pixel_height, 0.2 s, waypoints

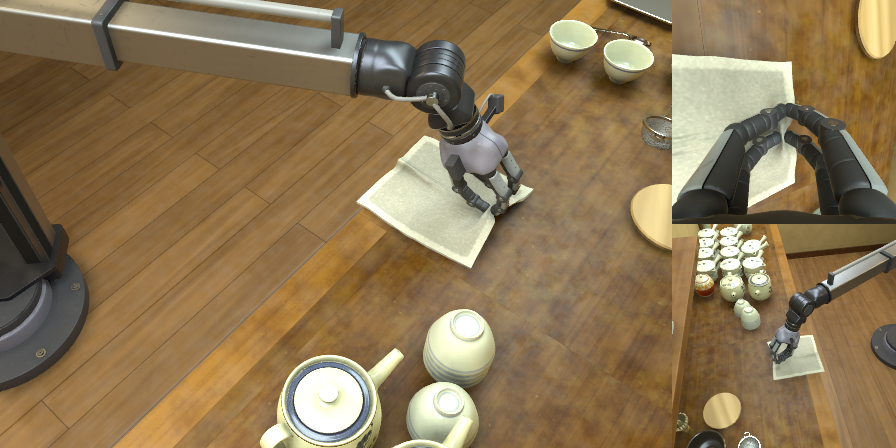R 251 753 635, 48 87 -7, 69 -43 -58, 0, tips 18 -2 147, 18 7 148, -18 6 147, -18 -10 146. Camera 791, 1 79 61, 100 -1 0

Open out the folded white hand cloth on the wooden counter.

R494201028500500500500t500529481i500458469m500461471r500539474
